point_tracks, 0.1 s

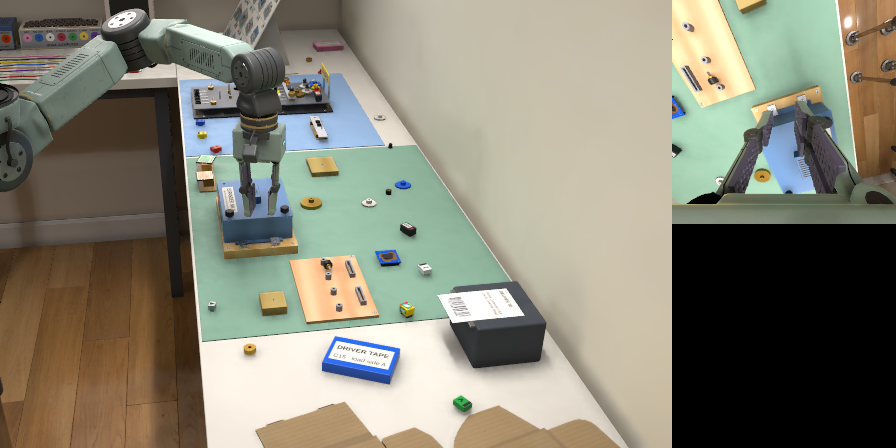R -135 -37 1502, -2 89 46, -99 -8 11, 27. Base. Camera 1578, 2 -88 -48
0: (258.6, 140.0, 1.447)
1: (272.9, 203.4, 1.500)
2: (247.1, 201.3, 1.505)
base: (0.000, 0.000, 0.000)

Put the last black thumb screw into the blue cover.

0: (265.2, 142.8, 1.445)
1: (279.5, 204.0, 1.505)
2: (253.5, 206.7, 1.493)
